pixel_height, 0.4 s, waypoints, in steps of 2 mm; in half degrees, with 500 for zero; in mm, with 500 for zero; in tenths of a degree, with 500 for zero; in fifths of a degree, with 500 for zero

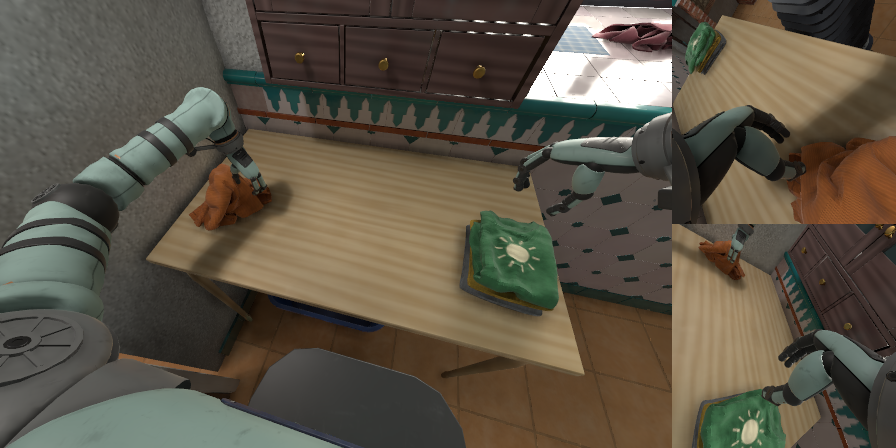R 290 278 242, -1 100 0, -43 0 90, 41, tips 13 12 104, 17 66 105, 3 66 105. L -255 468 464, -33 93 15, -85 -37 38, 40, tips 13 -13 105, 18 -65 105, 4 -66 105. Base. Head 15 48. Camera 1368, -2 81 58, 100 3 0

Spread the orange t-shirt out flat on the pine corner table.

R537195545500500500501t500500500i500500500m500500500 L250198422503526506500t500500500i500501500m500501500 B500500500
